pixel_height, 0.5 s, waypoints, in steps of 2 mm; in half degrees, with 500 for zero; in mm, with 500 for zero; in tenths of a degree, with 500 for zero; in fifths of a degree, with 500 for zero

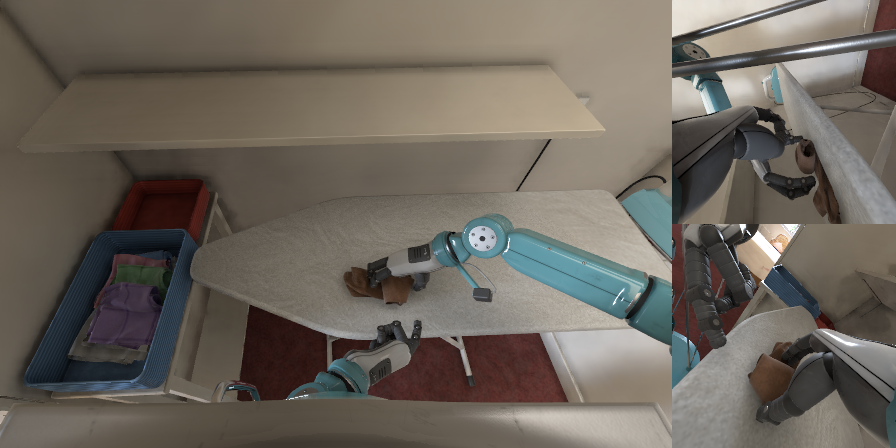R 128 594 267, -9 100 1, -99 -9 10, 79, tips 15 0 125, 21 94 125, 4 94 126. L 89 565 180, 7 50 86, -99 15 -1, 0, tips 32 -78 94, 29 -110 121, 5 -40 64. Base. Head 0 54. Camera 1503, 0 81 58, 100 0 0

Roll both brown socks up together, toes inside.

R396285451500499501465t500518500i500481500m500480500 L382320469500501500500t500500500i500500500m500501500 B500500500 E499500
